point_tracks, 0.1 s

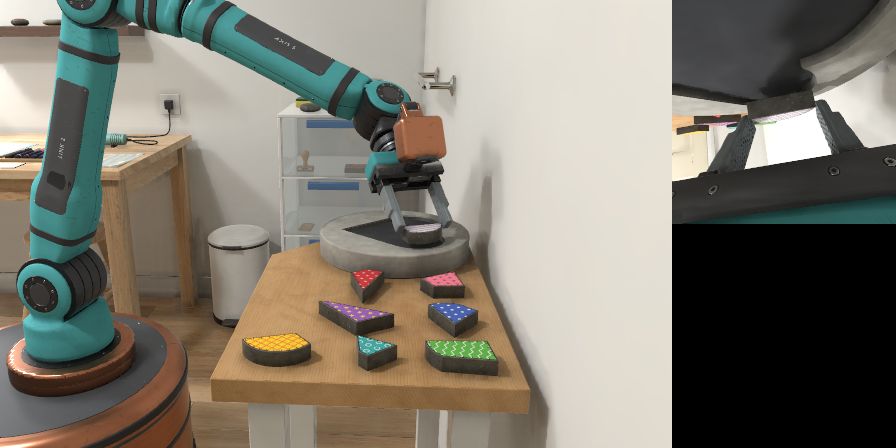R 130 -5 898, 23 82 -52, 95 -9 29, 66. Camera 329, 0 -96 -30
0: (398.4, 158.3, 0.960)
1: (394.9, 222.2, 0.886)
2: (447.1, 217.2, 0.911)

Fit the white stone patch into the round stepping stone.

0: (398.8, 162.6, 0.962)
1: (396.6, 226.7, 0.888)
2: (446.2, 221.8, 0.912)
